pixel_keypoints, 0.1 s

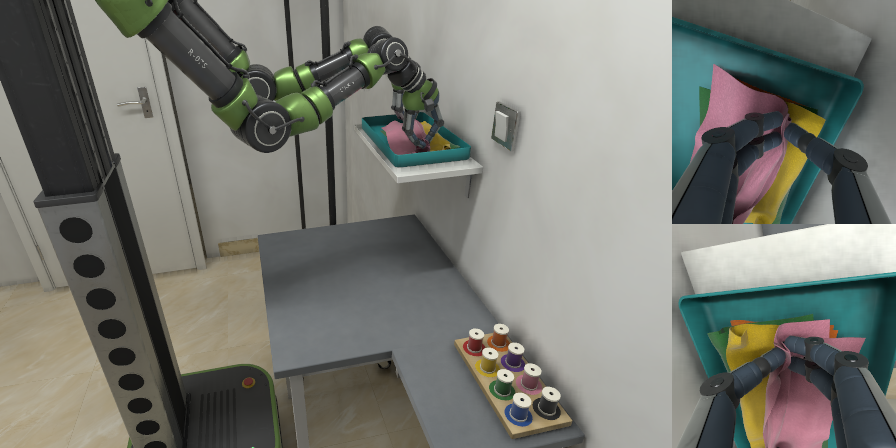R 226 -213 1148, 18 84 52, -96 26 -8, 0, tips 0 -7 143, 12 9 145, -12 9 146. L 219 -314 1323, 18 84 51, 90 -35 25, 0, tips 0 8 144, 12 -9 146, -12 -9 146. Base. Camera 777, -3 -87 -50

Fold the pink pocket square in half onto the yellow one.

R585306501593373501586376502t500505498i500497499m500495498 L571279501579338502573341502t500493497i500506498m500506498 B500500500
